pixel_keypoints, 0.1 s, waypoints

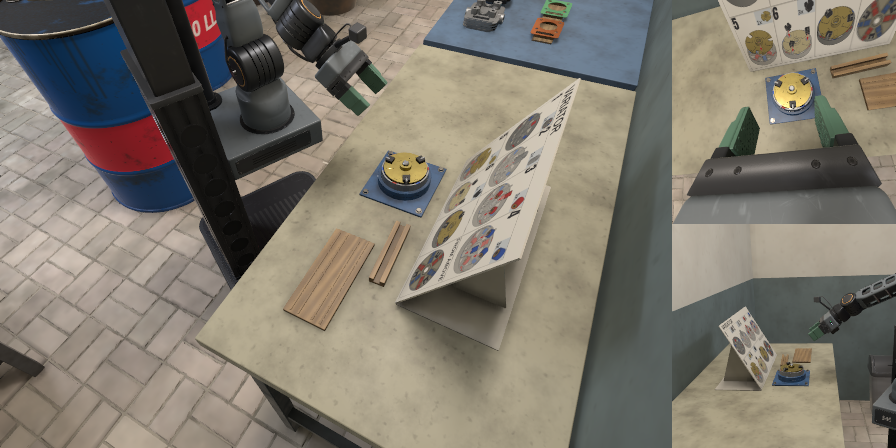R 67 -260 829, 72 66 22, -49 71 -51, 70. Base. Camera 706, -5 -61 -79

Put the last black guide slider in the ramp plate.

done
